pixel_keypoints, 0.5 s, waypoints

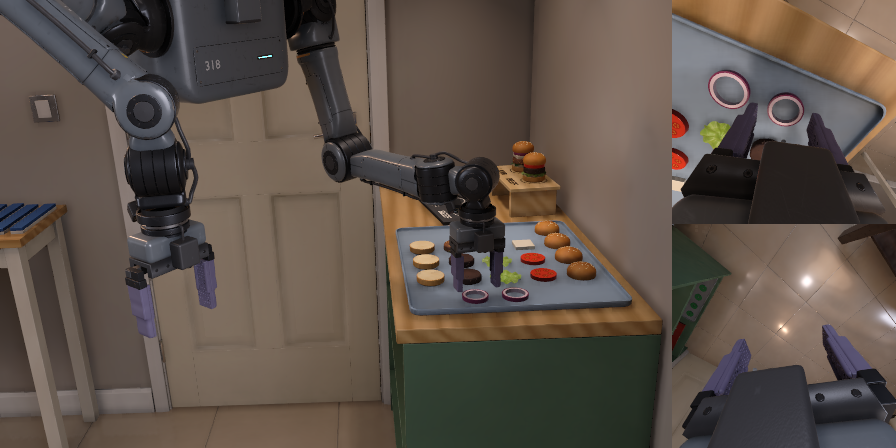R -219 123 957, 6 94 32, -64 28 -71, 94. L 275 112 1344, 6 94 33, -98 12 -15, 66. Base. Camera 1460, -6 -94 -33

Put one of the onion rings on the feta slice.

R331509500 L638514507619603507656595506 B500500500
